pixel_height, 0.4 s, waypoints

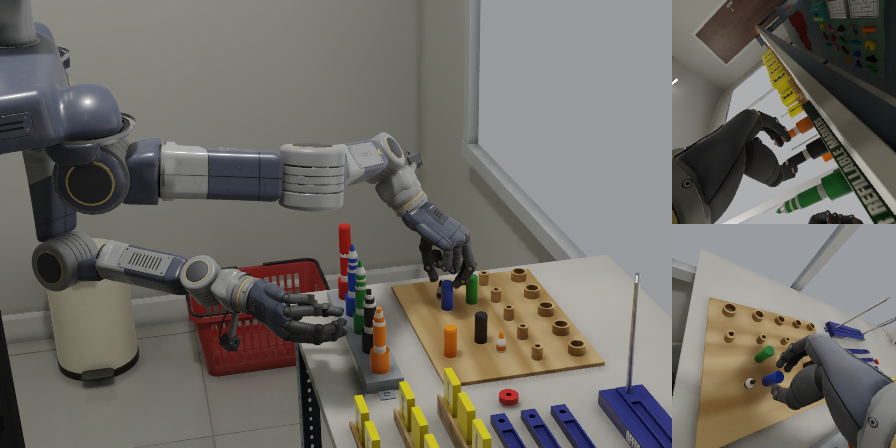R 156 845 1658, 0 100 0, 92 0 -40, 27, tips 15 26 124, 23 67 126, 6 68 126, -10 40 66, -21 39 59. L -31 833 1498, 100 6 8, -8 0 100, 33, tips 15 -23 125, 24 -71 126, 7 -70 125, -10 -40 66, -21 -39 60. Base. Camera 905, -2 41 91, 100 4 0

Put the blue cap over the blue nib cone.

R446285042500500500486t500505500i500490500m500492500r500500500l500500499 L335319072500500500499t500500500i500500500m500500500l500500500 B500500500
